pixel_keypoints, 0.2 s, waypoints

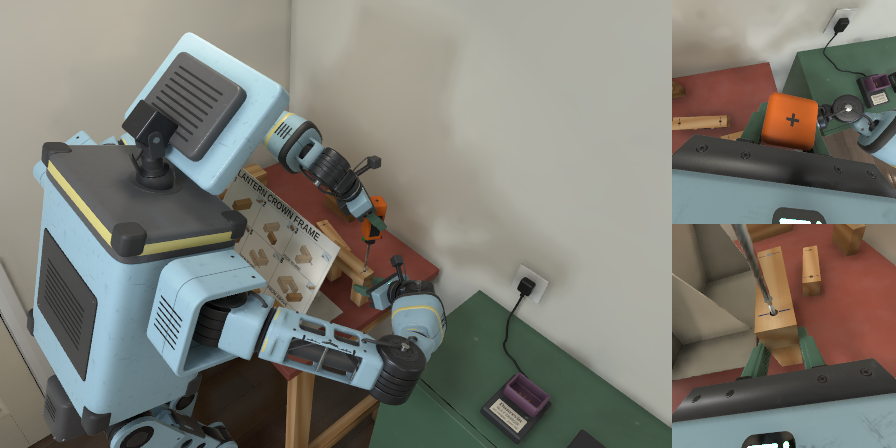R 76 163 1368, -61 -7 79, 75 -38 55, 37. L 101 -12 1232, 55 51 65, 27 63 -72, 42. Base. Camera 1072, 8 -76 -65

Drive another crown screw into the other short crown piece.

R558601500521595502533583498 L515459510544509513537489506
